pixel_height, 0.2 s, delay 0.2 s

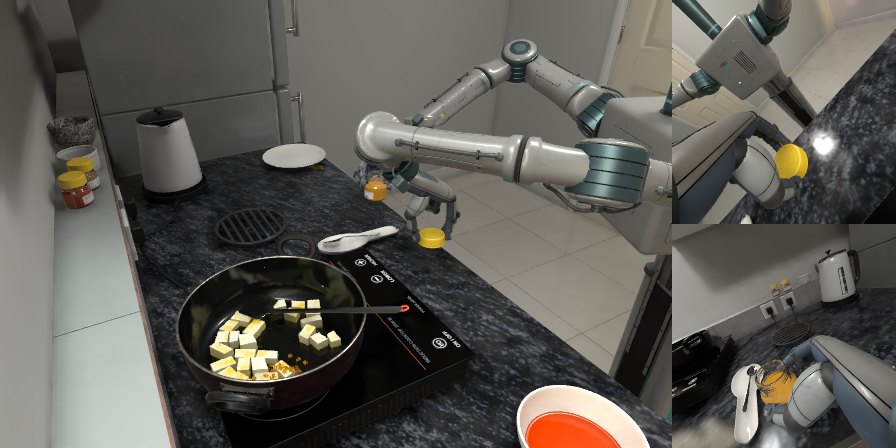R 82 508 1057, -11 50 -86, -99 -1 12, 47, tips 15 15 123, 24 76 123, 6 77 123, -8 29 64, -17 31 56. L 166 473 766, -1 100 0, -97 -1 -25, 43, tips 15 -19 122, 25 -76 124, 8 -76 124, -7 -29 64, -17 -31 56. Camera 592, -1 50 86, 100 3 0

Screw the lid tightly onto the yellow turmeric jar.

R386197084499487500485t505547480i497474493m500474490r499500499l500500500 L433226133501427500485t504457481i497515498m497533486r500500499l500500501
